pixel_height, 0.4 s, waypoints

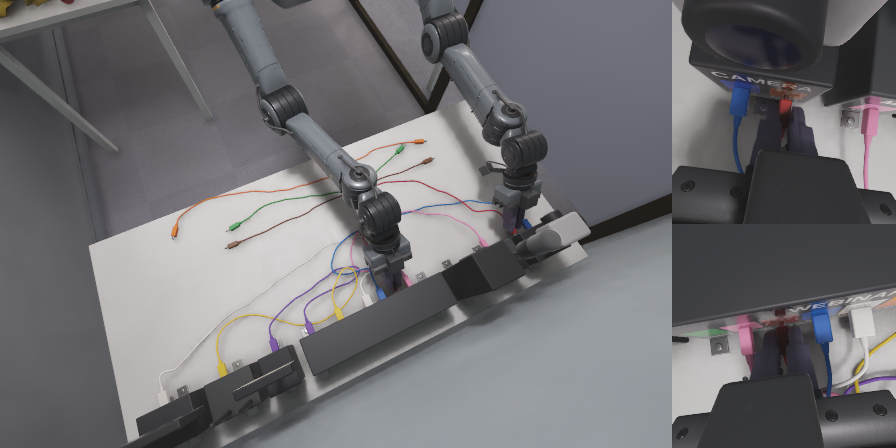R 147 737 119, 25 81 -53, -91 0 -42, 11. L 464 737 268, 24 82 -53, -91 0 -41, 11. Base. Camera 794, 1 94 34, 100 -2 0

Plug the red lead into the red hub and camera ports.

R397289066496501498489 L519229067496500498489 B500500500
